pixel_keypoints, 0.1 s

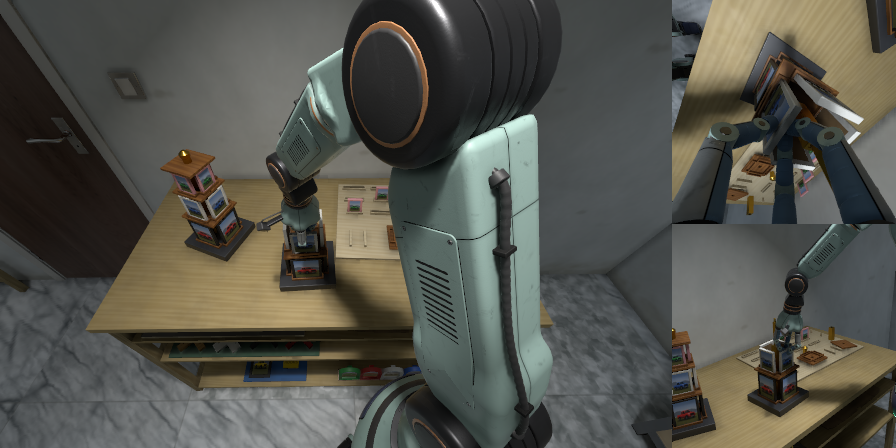R -84 22 718, -3 50 86, -7 -86 50, 4, tips 0 -16 146, 6 4 146, -6 5 146. Base. Head -34 47. Camera 764, 0 -68 -73

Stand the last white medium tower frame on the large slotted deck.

R463472500467521494467501506t500495501i512506500m488506500 B500500500
